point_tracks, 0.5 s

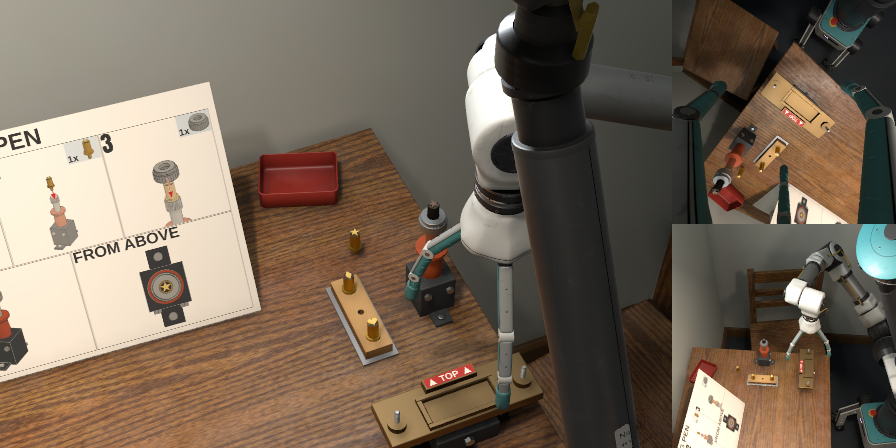R 169 108 1208, 4 67 74, -86 40 -32, 175, tips 0 -96 200, 83 48 200, -83 48 200. Base. Camera 1134, -4 -67 -74
0: (498.8, 250.3, 1.120)
1: (563.1, 285.3, 1.240)
2: (416.0, 363.1, 1.177)
3: (0.000, -0.096, 0.200)
4: (0.083, 0.048, 0.200)
5: (-0.083, 0.048, 0.200)
base: (0.000, 0.000, 0.000)

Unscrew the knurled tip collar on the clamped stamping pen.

0: (506.8, 248.0, 1.121)
1: (569.3, 283.9, 1.241)
2: (422.7, 360.5, 1.178)
base: (0.012, 0.007, 0.002)
